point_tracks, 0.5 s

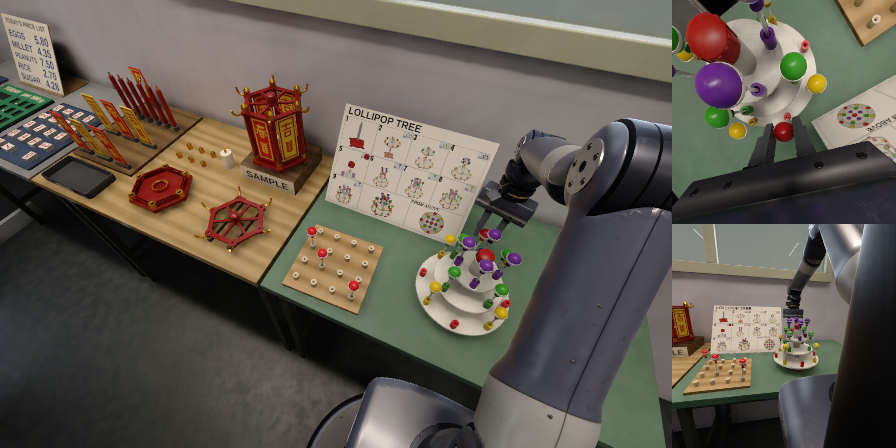R 359 25 744, -15 74 66, -76 -51 40, 25. Base. Camera 757, 0 -61 -80
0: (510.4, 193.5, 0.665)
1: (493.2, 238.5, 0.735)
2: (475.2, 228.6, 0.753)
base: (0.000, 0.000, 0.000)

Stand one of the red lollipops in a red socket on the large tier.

0: (509.4, 194.0, 0.666)
1: (491.2, 238.2, 0.737)
2: (475.6, 229.6, 0.752)
base: (0.000, 0.000, 0.001)
